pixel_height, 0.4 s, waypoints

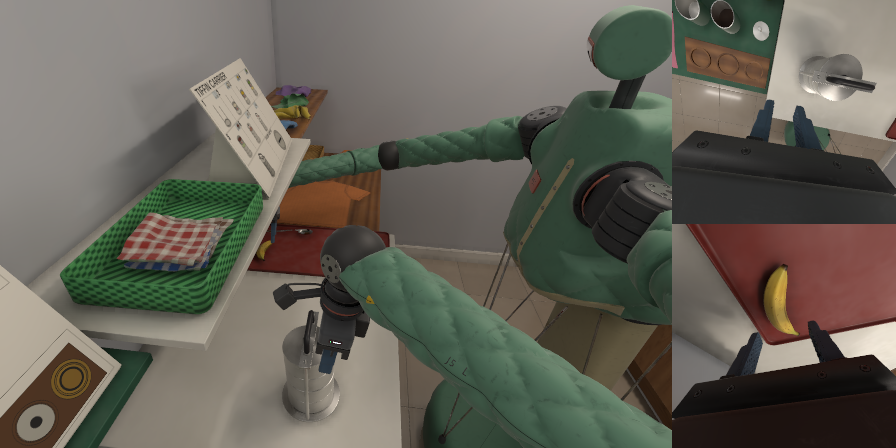R -250 757 1067, -4 91 -40, 99 0 -11, 65. L -3 500 378, -16 99 2, 11 0 99, 28. Base. Camera 827, 1 54 84, 100 -2 0

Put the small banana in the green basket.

R260238068500500501500 L327355327 B500500500
